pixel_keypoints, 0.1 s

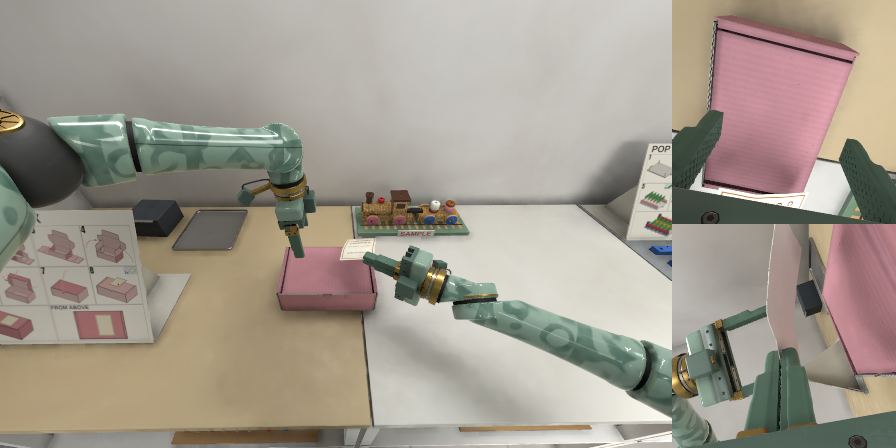R 73 76 530, -83 -30 46, 1 83 56, 0. L -79 28 555, 8 74 66, -1 -67 75, 90. Base. Head 3 41. Camera 1346, 0 -75 -66

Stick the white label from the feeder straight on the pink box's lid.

R577585522523551506522561506 L455452500467493500463544501 B500500500
